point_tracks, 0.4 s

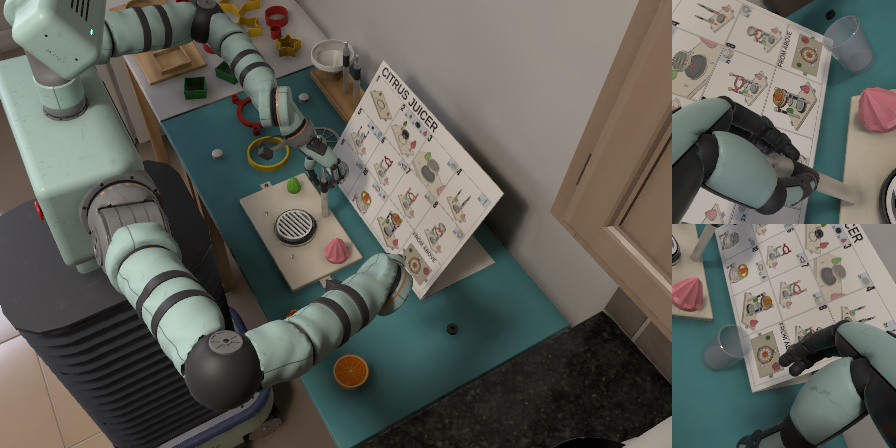R 89 115 1163, 0 59 81, 35 -76 55, 65, tips 12 0 104, 17 78 106, 4 78 105. L -26 -89 1386, -1 59 81, -96 -23 16, 15, tips 17 -26 104, 18 -54 105, 4 -55 105. Base. Camera 1999, -1 -59 -81
0: (390.3, 250.4, 1.066)
1: (378.0, 308.1, 1.140)
2: (393.1, 268.8, 1.187)
3: (0.012, 0.000, 0.104)
4: (0.017, 0.078, 0.106)
5: (0.004, 0.078, 0.105)
10: (322.0, 141.3, 1.289)
11: (314.5, 178.9, 1.389)
12: (330.6, 182.6, 1.383)
13: (0.017, -0.026, 0.104)
14: (0.018, -0.054, 0.105)
15: (0.004, -0.055, 0.105)
base: (0.000, 0.000, 0.000)

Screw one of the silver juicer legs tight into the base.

0: (390.4, 250.5, 1.066)
1: (378.2, 308.1, 1.140)
2: (393.3, 268.9, 1.187)
3: (0.013, 0.000, 0.104)
5: (0.004, 0.079, 0.106)
10: (322.7, 141.7, 1.289)
11: (317.7, 184.3, 1.380)
12: (329.9, 178.0, 1.390)
13: (0.012, -0.027, 0.103)
14: (0.018, -0.051, 0.105)
15: (0.004, -0.052, 0.105)
